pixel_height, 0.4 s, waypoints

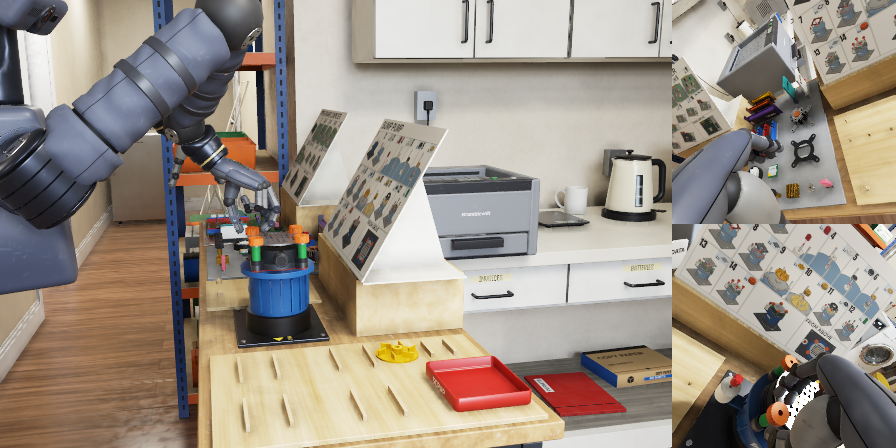R -161 252 1224, 4 100 2, 99 -4 11, 30, tips 15 24 124, 24 70 126, 7 69 125, -10 40 66, -22 39 60. L -321 206 1516, 0 100 0, -85 0 -53, 96, tips 15 12 123, 21 -106 124, 4 -106 125, -13 -107 122, -28 -104 102. Base. Camera 446, 0 20 98, 100 1 0

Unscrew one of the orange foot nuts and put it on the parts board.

R251225193499606501501t500500500i500500500r500500500l500500500 L196180240 B500500500
